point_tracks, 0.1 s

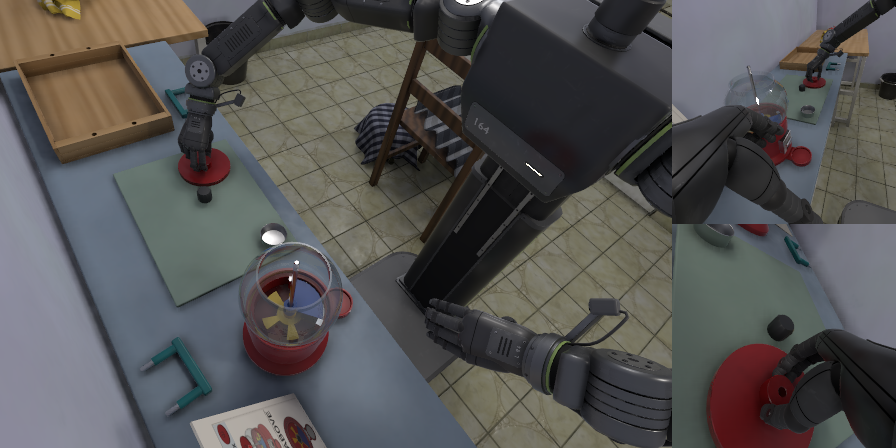R -315 -149 935, -16 58 80, -15 79 -60, 27, tips 13 18 105, 20 56 106, 5 58 105, -8 34 54, -18 33 49. L 186 130 549, -1 3 100, 96 27 0, 81, tips 13 10 103, 18 -89 104, 3 -90 105, -11 -90 102, -24 -88 86. Base. Camera 1528, 16 -57 -80
0: (197.2, 121.1, 0.839)
1: (206.9, 154.0, 0.949)
2: (200.1, 167.4, 0.921)
3: (0.013, 0.018, 0.105)
4: (0.020, 0.056, 0.106)
5: (0.005, 0.058, 0.105)
6: (-0.008, 0.034, 0.054)
7: (-0.018, 0.033, 0.049)
10: (505.0, 338.0, 0.429)
11: (501.8, 324.9, 0.549)
12: (432.9, 305.5, 0.549)
13: (0.013, 0.010, 0.103)
14: (0.018, -0.089, 0.104)
15: (0.003, -0.090, 0.105)
16: (-0.011, -0.090, 0.102)
17: (-0.024, -0.088, 0.086)
base: (0.000, 0.000, 0.000)

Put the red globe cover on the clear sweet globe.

0: (196.9, 118.7, 0.832)
1: (205.7, 154.2, 0.937)
2: (201.0, 163.3, 0.918)
3: (0.015, 0.036, 0.100)
4: (0.019, 0.050, 0.104)
5: (0.005, 0.051, 0.103)
6: (-0.008, 0.034, 0.052)
7: (-0.017, 0.033, 0.047)
10: (505.0, 338.4, 0.429)
11: (501.9, 325.1, 0.549)
12: (433.0, 305.7, 0.549)
